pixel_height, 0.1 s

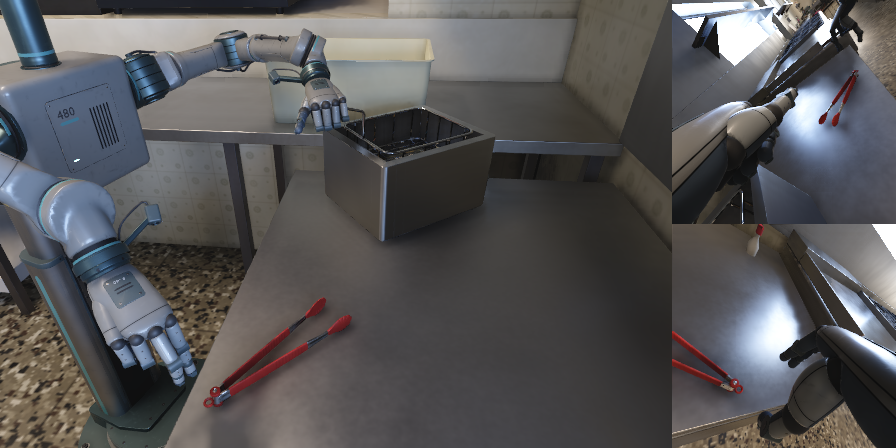R -232 461 396, 7 100 1, 69 -4 -72, 69, tips 15 6 122, 23 89 123, 6 89 123, -9 31 78, -19 33 70. L -32 363 872, 14 95 -28, -21 31 93, 0, tips 69 -93 79, 22 -32 65, 5 -28 61, -11 -30 66, -28 -38 71. Camera 592, -1 55 84, 100 2 0

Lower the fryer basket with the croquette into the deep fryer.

R168353131t500500500i500500500m500500500r500500499l500500500 L323153202502500497500t495497500i500499494m500499493r500499495l500500498
